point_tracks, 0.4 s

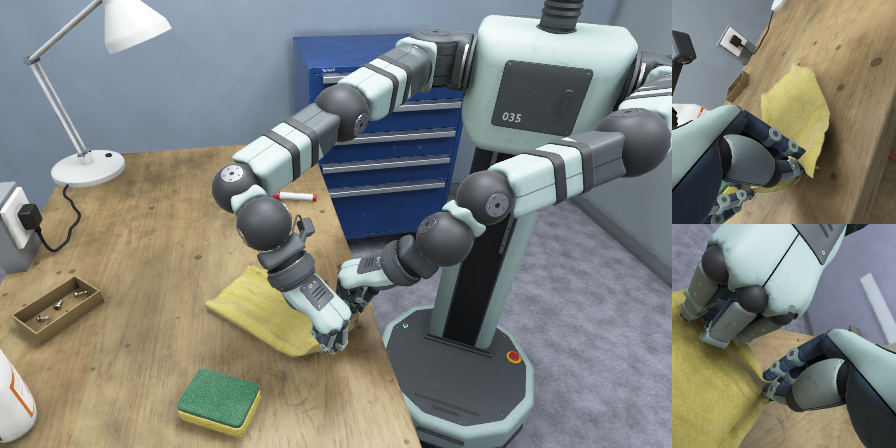R -12 170 628, -3 80 59, 82 36 -44, 0, tips 13 32 105, 21 42 105, 5 42 105, -9 36 47. L 31 126 689, -11 78 61, 96 24 -15, 0, tips 11 -31 105, 21 -39 105, 3 -40 106, -9 -36 47. Camera 1472, 2 -80 -60
0: (329.2, 280.5, 0.557)
1: (321.4, 337.2, 0.633)
2: (332.6, 343.9, 0.624)
3: (0.013, 0.032, 0.105)
4: (0.021, 0.042, 0.105)
5: (0.005, 0.042, 0.105)
6: (-0.009, 0.036, 0.047)
10: (365.6, 245.8, 0.616)
11: (360.4, 304.1, 0.688)
12: (348.3, 300.7, 0.691)
13: (0.011, -0.031, 0.105)
14: (0.021, -0.039, 0.105)
15: (0.003, -0.040, 0.106)
16: (-0.009, -0.036, 0.047)

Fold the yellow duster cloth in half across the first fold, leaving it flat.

0: (330.5, 248.6, 0.523)
1: (322.5, 312.4, 0.599)
2: (334.2, 319.4, 0.589)
3: (0.014, 0.047, 0.100)
4: (0.018, 0.035, 0.103)
5: (0.005, 0.037, 0.102)
6: (-0.009, 0.036, 0.046)
10: (372.0, 215.7, 0.581)
11: (364.0, 280.2, 0.654)
12: (351.2, 276.4, 0.657)
13: (0.014, -0.047, 0.100)
14: (0.018, -0.033, 0.102)
15: (0.004, -0.033, 0.102)
